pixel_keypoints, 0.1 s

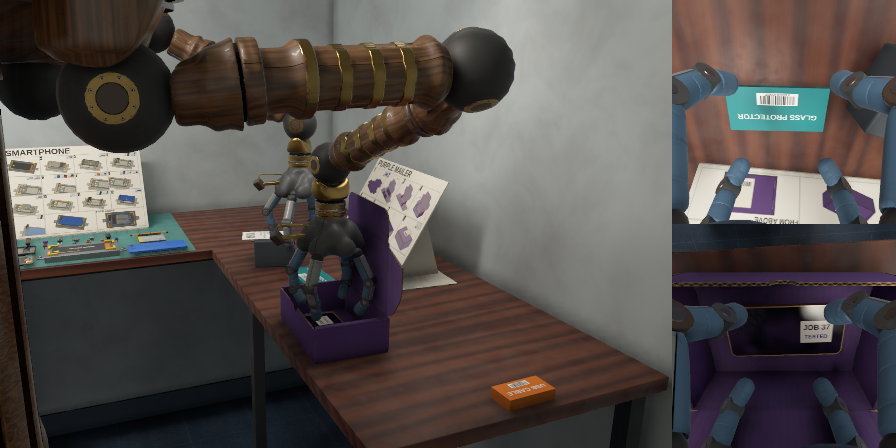R -12 157 1242, -1 97 25, 42 -23 88, 103, tips 0 -61 179, 65 0 179, 0 62 179, -63 0 179. L -88 32 1543, -1 97 26, -95 -9 30, 123, tips 0 72 179, 71 0 179, 0 -71 179, -71 0 179. Base. Camera 538, 1 -97 -25

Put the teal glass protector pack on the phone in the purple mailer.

R492515496480614498504587494t500502500i495500499m500496499r504500499 L464448500437513501492521499t500500500i500500500m500500500r500500500 B500500500
